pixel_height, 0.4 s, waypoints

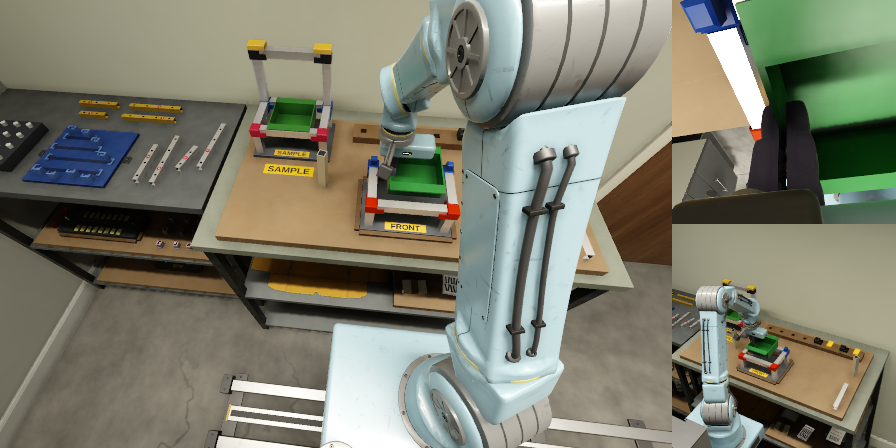R 116 496 466, 0 100 0, 100 0 -10, 2. Base. Camera 659, 0 84 55, 100 0 0

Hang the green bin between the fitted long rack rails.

R389170157500500500498 B500500500
